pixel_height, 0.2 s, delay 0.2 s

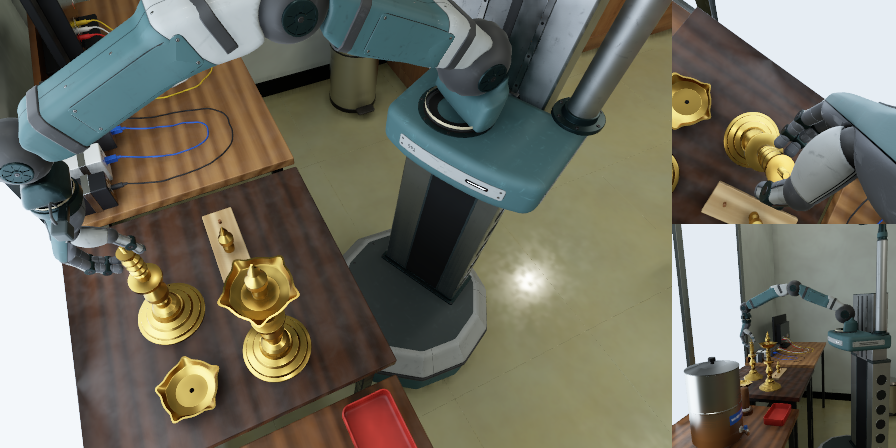R -329 614 348, 58 80 15, -77 60 -20, 41, tips 15 19 125, 22 75 125, 4 75 126. Base. Camera 855, 1 83 56, 100 -1 0

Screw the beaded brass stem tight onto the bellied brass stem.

R126257240500393500501t500500500i500500500m500500500 B500500500
